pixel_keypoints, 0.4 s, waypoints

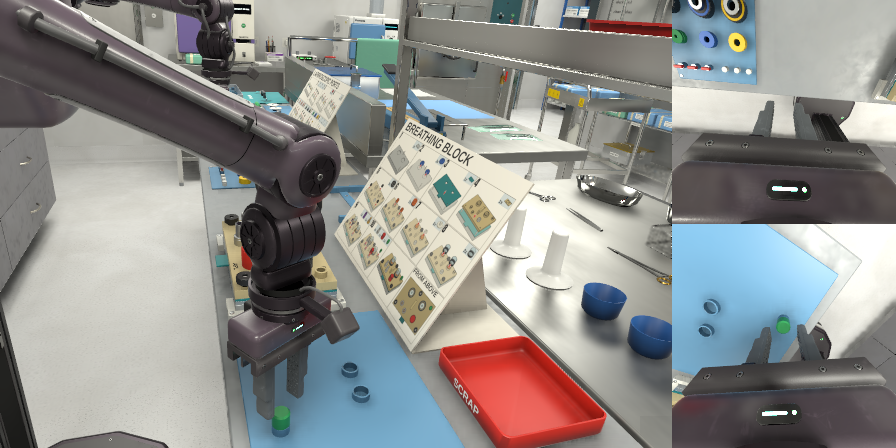R -64 197 567, -6 91 40, -65 27 -71, 36. L -287 -222 1209, -5 91 40, 28 40 -87, 27. Base. Camera 1321, 6 -91 -40

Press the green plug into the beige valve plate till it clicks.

R445622503461734503426772503 L381289501384367501382360501 B500500500
